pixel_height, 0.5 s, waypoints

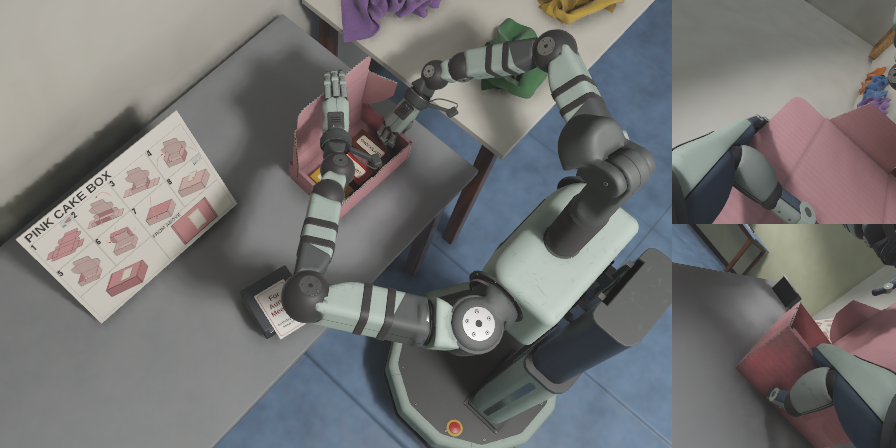R 172 1562 860, -18 97 -16, -72 -24 -65, 4, tips 13 29 104, 18 45 104, 3 45 106, -11 47 102. L 31 1328 819, -3 74 67, 4 67 -74, 81, tips 12 31 89, 18 -113 88, 3 -111 91, -11 -111 88. Base. Camera 1585, 2 93 38, 100 -2 0

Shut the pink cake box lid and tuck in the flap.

R391143013499501499496t503527488i499486493m501490495r501495498 L360128230515501500500t500500500i500506504m500500500r500500500 B500500500
